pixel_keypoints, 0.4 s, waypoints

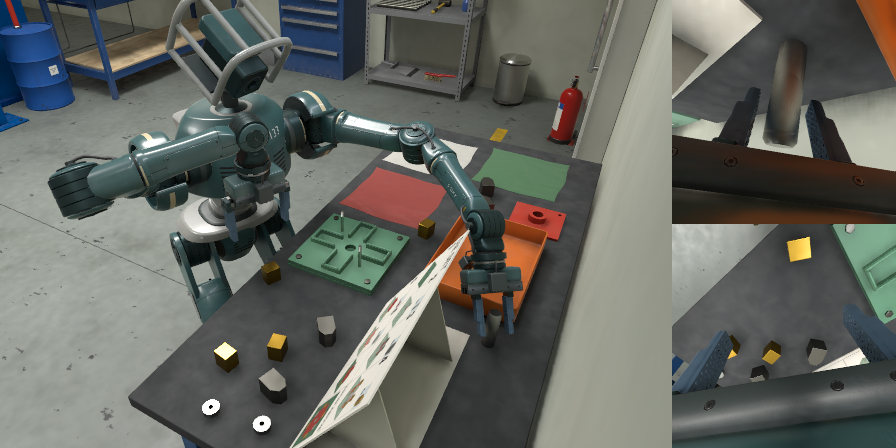R -158 0 1046, 1 81 59, 81 -35 47, 110. L 318 210 1007, 7 100 -6, 99 -7 8, 46. Base. Camera 819, -1 -81 -58

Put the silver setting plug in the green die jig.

R418424500 L651564500663653498650655501 B500500500
